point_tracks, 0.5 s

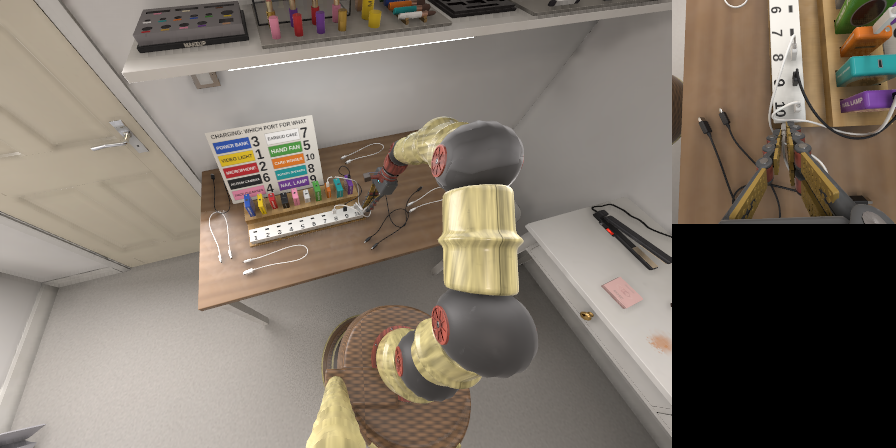R 135 -72 931, -28 56 78, -27 -82 50, 7. Base. Camera 826, 0 -51 -86
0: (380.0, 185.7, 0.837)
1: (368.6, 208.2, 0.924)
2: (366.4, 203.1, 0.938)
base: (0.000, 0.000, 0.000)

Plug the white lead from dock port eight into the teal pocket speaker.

0: (382.5, 183.9, 0.832)
1: (370.5, 206.1, 0.920)
2: (368.8, 202.3, 0.930)
